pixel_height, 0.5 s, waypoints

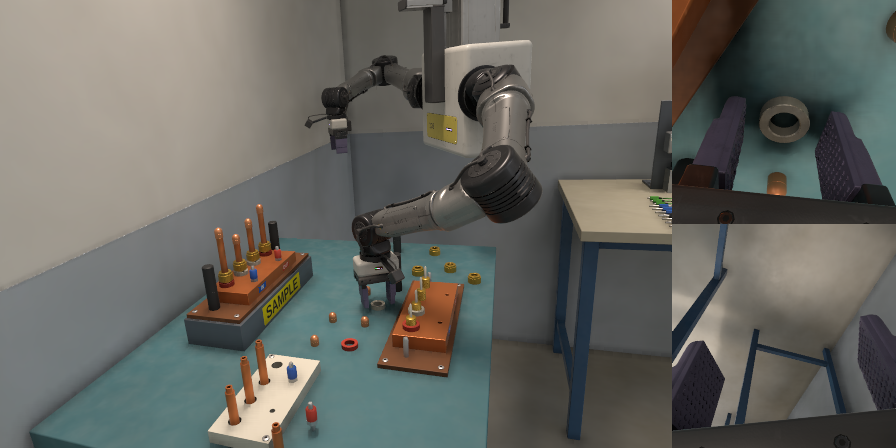R -8 241 1663, 0 100 0, -18 0 98, 94. L 58 495 974, 0 100 0, -98 0 -19, 51. Base. Camera 519, -2 30 95, 100 8 0

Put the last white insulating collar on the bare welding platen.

R338147278 L377301014499500500460 B500500500
